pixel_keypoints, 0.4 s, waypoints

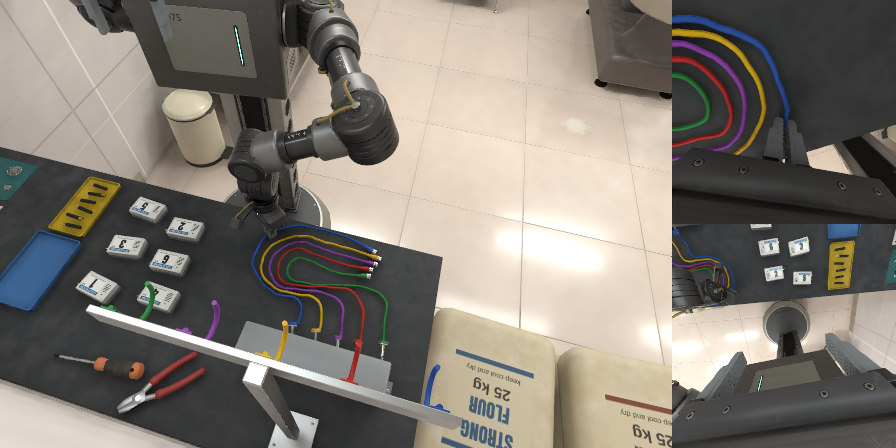R -366 -354 723, -2 55 83, -99 -12 6, 110. L -168 19 1020, -2 56 83, -63 -65 42, 5. Base. Camera 879, 2 -55 -83

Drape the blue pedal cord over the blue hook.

R268119500 L430446440431497433436502437 B500500500
